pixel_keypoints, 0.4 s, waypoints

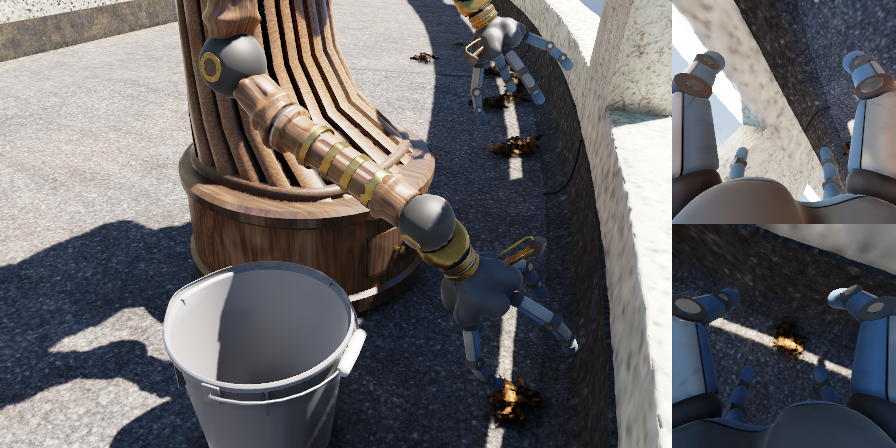R 303 184 904, 61 66 43, -54 75 -38, 160, tips 0 -90 179, 89 0 179, 0 90 179, -90 0 179. L 438 -310 1267, 56 79 27, -83 51 22, 195, tips 0 110 179, 110 0 179, 0 -110 179, -110 0 179. Camera 797, 0 -85 -52

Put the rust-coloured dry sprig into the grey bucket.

R655633534709628533667764531t500500500i500500500m500500500r500500500 L661234500
